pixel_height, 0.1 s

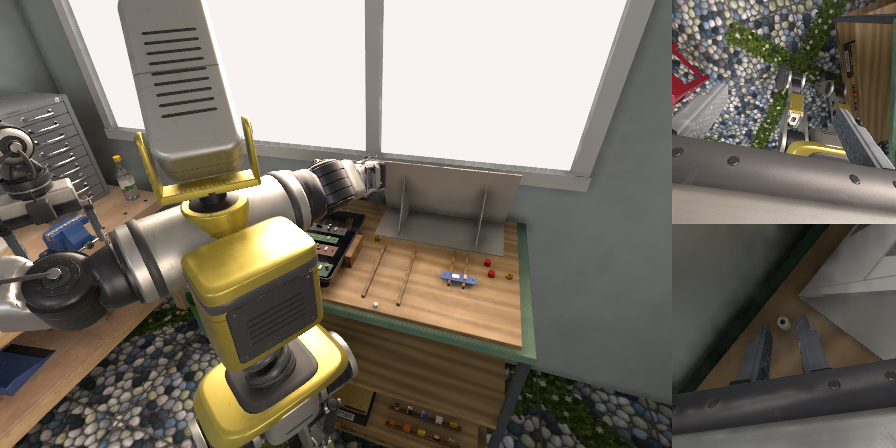R 112 716 1219, 54 79 30, 49 0 -87, 27. L -540 398 556, 0 100 0, 80 0 61, 110. Base. Camera 768, -3 56 83, 100 5 0

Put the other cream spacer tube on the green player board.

R376202038500499500500 L064246370500500500500 B500500500
